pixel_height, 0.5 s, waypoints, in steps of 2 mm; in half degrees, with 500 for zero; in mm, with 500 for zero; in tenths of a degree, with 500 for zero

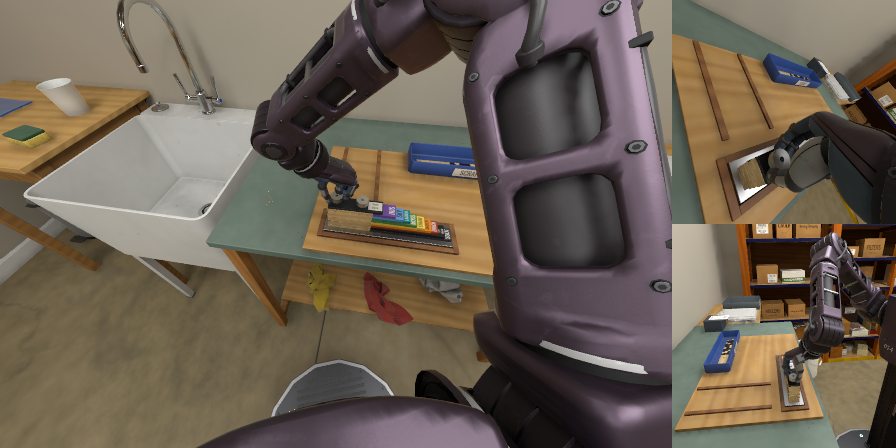R 1 343 346, 0 100 0, 92 0 40, 20, tips 13 23 104, 20 55 105, 6 56 105, -8 36 47, -18 35 42. Base. Camera 1303, 0 79 62, 100 0 0

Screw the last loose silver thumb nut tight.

R336195480500417501508t500496500i500504500m500504500r500498502l500499501 B500500500
